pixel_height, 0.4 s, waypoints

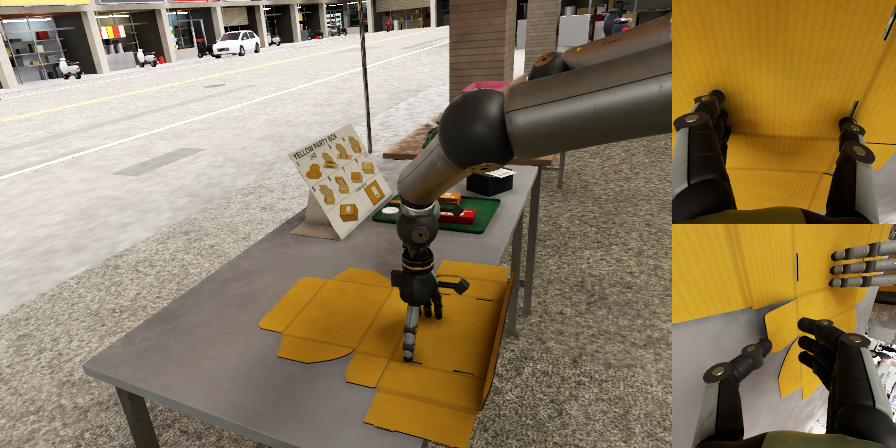R 156 554 1074, -26 77 -58, -32 -64 -70, 30, tips 0 -23 145, 23 24 147, 0 24 147, -23 24 147. L 114 597 813, -1 100 1, -42 1 -91, 126, tips 0 76 145, 23 -73 147, 0 -74 147, -23 -74 147. Base. Camera 614, -4 39 92, 100 9 0

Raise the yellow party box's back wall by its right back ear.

R416260036500500500503t500498501i500500500m500500500r500500500 L419333010500501500491t500493502i500504502m500499500r500500500 B500500500
